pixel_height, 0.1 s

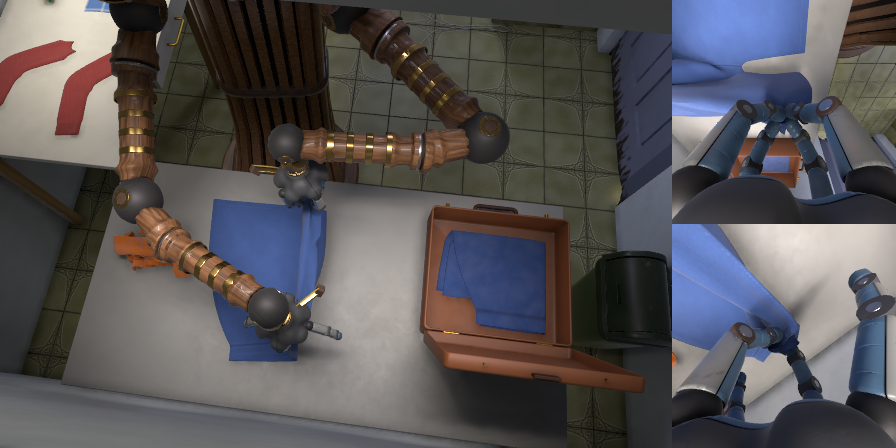R -139 1306 185, 7 100 -1, -14 0 -99, 1, tips 0 -15 178, 115 0 177, 0 6 179, -116 0 177. L -95 1240 518, 10 99 -1, -61 7 79, 11, tips 0 16 176, 10 0 173, 2 -14 174, -12 1 174. Base. Camera 1477, -2 94 34, 100 2 0

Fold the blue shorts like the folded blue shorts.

R297330171499500500499t500522486i500500500m500467473r500500500 L314197237500500499489t500483489i478500485m498524484r523499485 B497487499
